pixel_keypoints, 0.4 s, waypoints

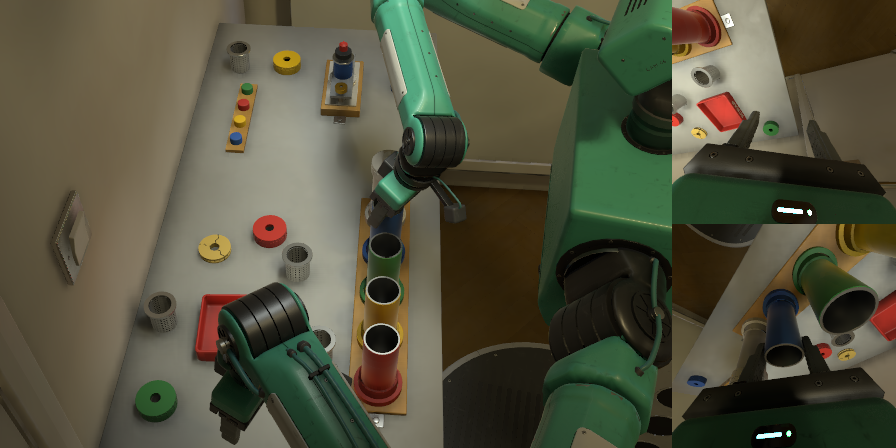R 83 -24 1283, -26 44 86, -66 57 -49, 51. L -105 222 959, -16 58 80, -48 67 -57, 71. Camera 1085, 1 -65 -76

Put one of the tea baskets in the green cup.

R575419497565453499534495495 L421707500392816500433728500
